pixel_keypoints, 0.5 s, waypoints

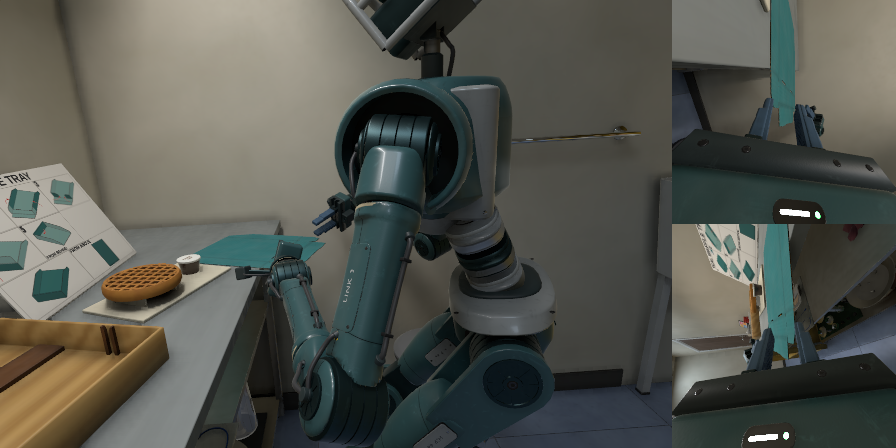R -54 9 1202, -72 48 -51, 7 77 63, 30. L -129 89 928, -23 -5 97, 24 -97 1, 30. Base. Camera 1147, -6 -96 -26

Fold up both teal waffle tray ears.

R514503520485504515486527500 L456602521441556502443586517 B500500500
